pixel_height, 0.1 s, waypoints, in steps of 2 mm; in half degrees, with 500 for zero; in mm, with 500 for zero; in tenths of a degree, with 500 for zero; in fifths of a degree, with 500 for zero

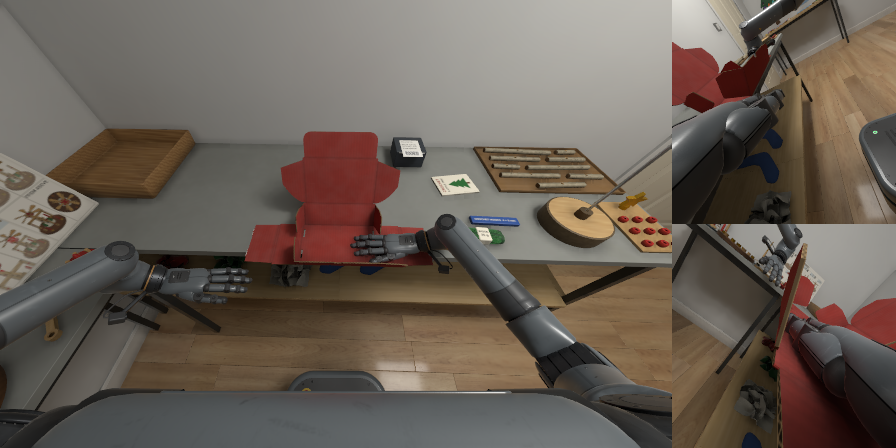R 140 640 360, -41 91 3, -91 -42 7, 28, tips 59 103 74, 33 143 97, 6 153 101, -22 144 97. L -327 605 217, 24 97 -7, -94 21 -28, 28, tips 57 -103 74, 33 -143 96, 6 -152 102, -22 -145 97. Base. Head 0 52. Camera 1370, 0 78 62, 100 0 0

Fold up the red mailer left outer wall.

R379263357497500492485t500500500i499491508m500486513r501495506 L225292360513503503501t500500500i500501501m500500500r500501500 B500500500 E500499
